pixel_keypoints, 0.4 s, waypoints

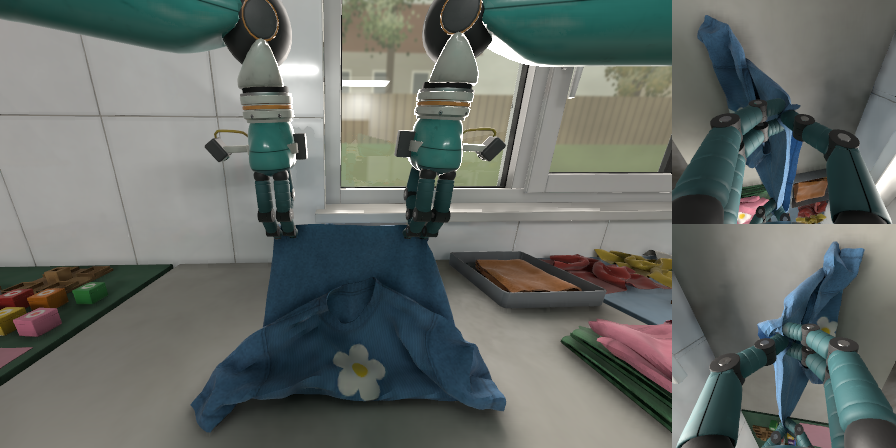R 118 6 333, -4 90 44, 0 44 -90, 0, tips 0 -4 142, 12 7 145, -12 7 145. L -77 6 340, 3 90 44, 1 -44 90, 0, tips 0 6 142, 12 -6 145, -12 -5 145. Base. Head 0 15. Camera 1083, 0 -97 -26

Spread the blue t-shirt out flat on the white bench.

R604312415579455438585463435t500516491i500485493m500485493 L429316406447456432443464429t500482490i500518491m500516492 B500500500 E501500
